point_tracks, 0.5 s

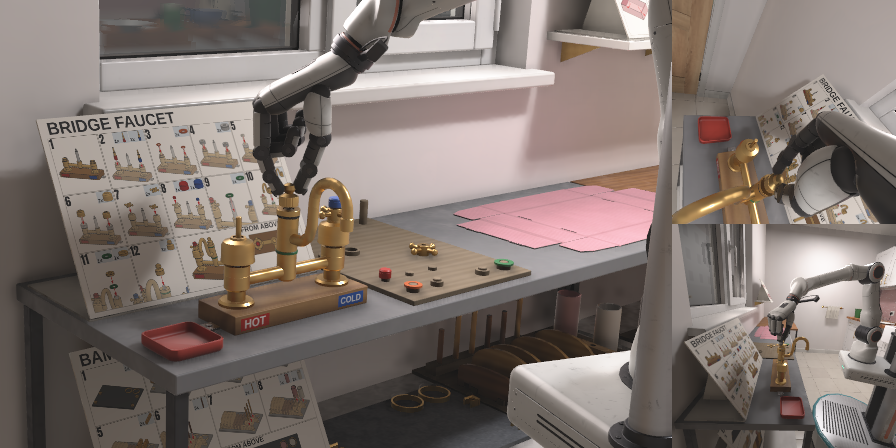R -68 -61 1614, -5 97 25, -100 -6 5, 0, tips 13 52 176, 30 82 178, 8 64 99, -14 59 88, -31 58 79. Base. Camera 559, 4 -96 -26
0: (291.1, 97.9, 1.585)
1: (294.9, 181.2, 1.614)
2: (281.1, 180.4, 1.615)
3: (0.013, 0.052, 0.176)
4: (0.030, 0.082, 0.178)
5: (0.008, 0.064, 0.099)
6: (-0.014, 0.059, 0.088)
7: (-0.031, 0.058, 0.079)
base: (0.000, 0.000, 0.000)

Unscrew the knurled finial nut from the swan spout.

0: (291.0, 98.5, 1.585)
1: (294.7, 181.7, 1.614)
2: (280.9, 180.9, 1.615)
3: (0.005, 0.053, 0.177)
4: (0.038, 0.079, 0.178)
5: (0.009, 0.064, 0.099)
6: (-0.014, 0.059, 0.089)
7: (-0.030, 0.058, 0.079)
